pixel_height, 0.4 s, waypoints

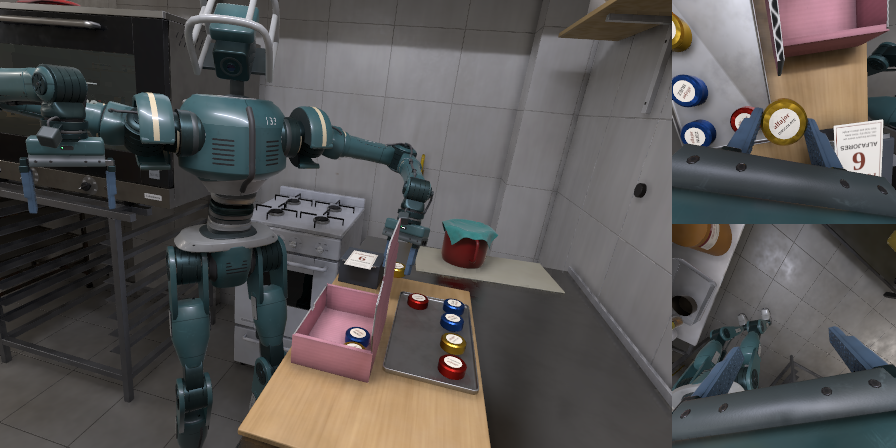R -465 232 698, 0 100 0, -85 0 -52, 110. L 203 408 950, -14 97 -21, -80 1 60, 54. Base. Camera 529, 3 31 95, 100 -10 0

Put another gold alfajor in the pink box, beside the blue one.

R073203297 L377259135500467501499 B500500500
